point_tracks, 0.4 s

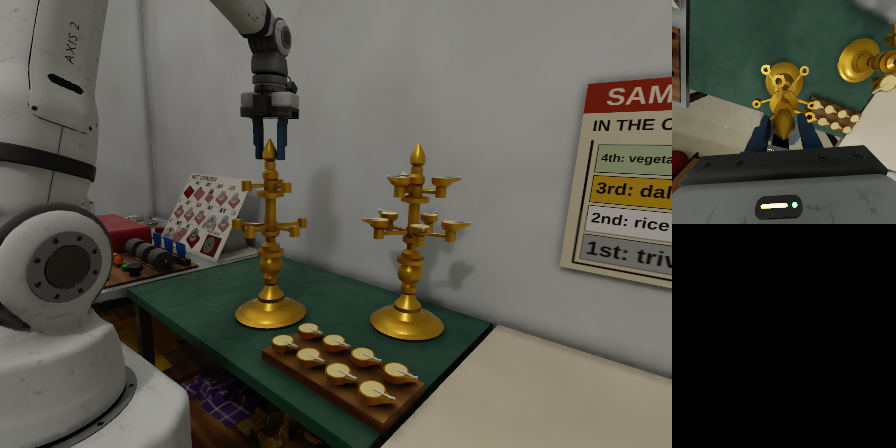R -138 -147 756, -3 98 20, 96 9 -27, 38. Camera 369, 3 -98 -20
0: (269.0, 93.0, 0.732)
1: (256.7, 152.6, 0.764)
2: (282.1, 153.6, 0.748)

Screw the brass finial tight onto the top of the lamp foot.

0: (268.9, 92.7, 0.732)
1: (256.5, 152.5, 0.739)
2: (281.8, 153.1, 0.773)
